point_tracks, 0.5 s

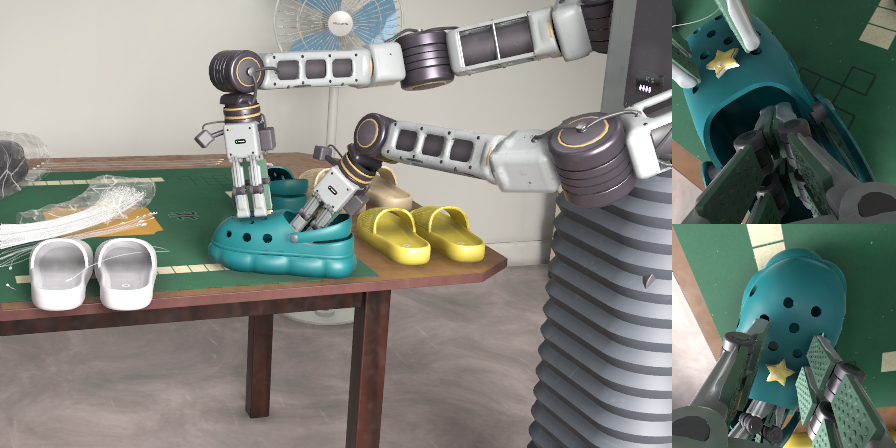R -143 -36 1816, 11 96 24, 13 -26 96, 36. L -58 13 1825, -59 67 45, 41 -23 88, 0. Camera 585, 6 -96 -28
0: (244.2, 134.8, 1.787)
1: (249.8, 206.2, 1.789)
2: (256.2, 198.7, 1.843)
10: (342.4, 183.5, 1.772)
11: (304.3, 229.1, 1.834)
12: (299.3, 231.8, 1.817)

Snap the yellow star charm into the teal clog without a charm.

0: (242.6, 137.0, 1.789)
1: (249.1, 208.3, 1.791)
2: (255.8, 200.6, 1.845)
10: (341.6, 192.2, 1.774)
11: (304.1, 238.0, 1.836)
12: (299.0, 240.7, 1.819)
